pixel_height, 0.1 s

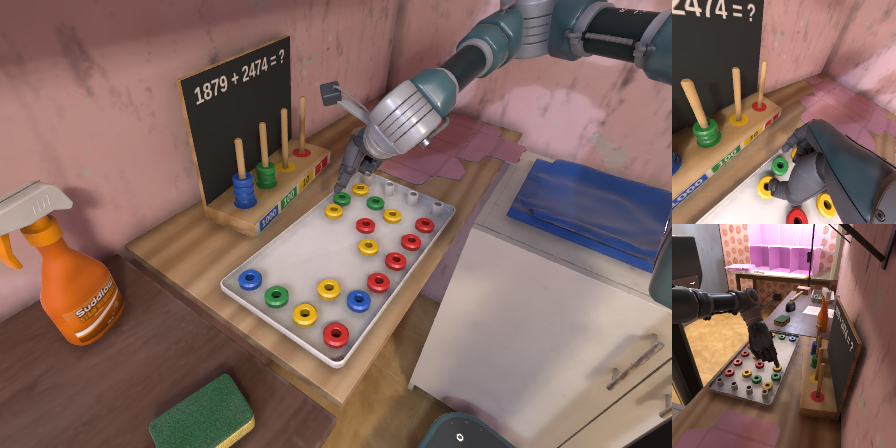R 33 379 574, -37 93 6, 15 0 99, 28, tips 15 18 124, 15 76 126, 7 44 74, -10 40 66, -22 39 59. Camera 457, 4 65 76, 100 -6 0

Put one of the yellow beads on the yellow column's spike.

R369187066500499500501t500500500i500500500m500500500l500500500
